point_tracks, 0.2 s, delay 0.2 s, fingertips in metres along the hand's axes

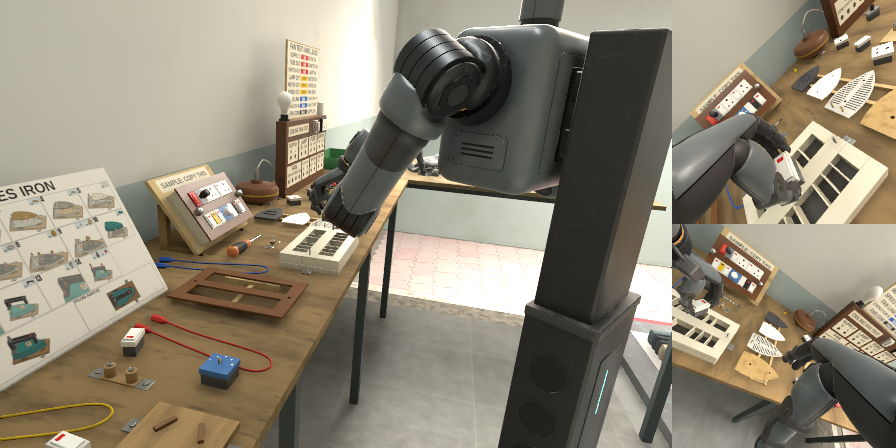R 214 -174 1372, -4 96 29, -88 -17 44, 96, tips 17 -13 122, 29 106 123, 6 107 125, -18 107 121. L -17 -39 1246, -4 95 30, 88 18 -45, 40, tips 17 -18 124, 26 -74 125, 6 -74 125, -14 -42 56. Base. Camera 463, 6 -95 -30
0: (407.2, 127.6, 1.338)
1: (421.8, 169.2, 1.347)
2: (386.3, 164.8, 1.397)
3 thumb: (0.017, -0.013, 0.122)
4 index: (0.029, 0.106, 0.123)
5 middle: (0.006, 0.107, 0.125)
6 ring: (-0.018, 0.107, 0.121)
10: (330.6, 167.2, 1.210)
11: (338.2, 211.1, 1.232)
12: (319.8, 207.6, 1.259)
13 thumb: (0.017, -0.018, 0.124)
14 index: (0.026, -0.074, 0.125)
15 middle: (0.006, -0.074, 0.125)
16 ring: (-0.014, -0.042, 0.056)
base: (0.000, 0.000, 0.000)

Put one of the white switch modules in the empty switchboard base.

0: (407.5, 127.5, 1.338)
1: (422.0, 169.0, 1.347)
2: (386.5, 164.7, 1.397)
4 index: (0.029, 0.106, 0.124)
5 middle: (0.006, 0.106, 0.125)
10: (342.3, 175.2, 1.267)
11: (347.9, 216.1, 1.298)
12: (333.2, 214.5, 1.309)
13 thumb: (0.019, -0.037, 0.120)
14 index: (0.025, -0.065, 0.123)
15 middle: (0.006, -0.065, 0.122)
16 ring: (-0.013, -0.042, 0.056)
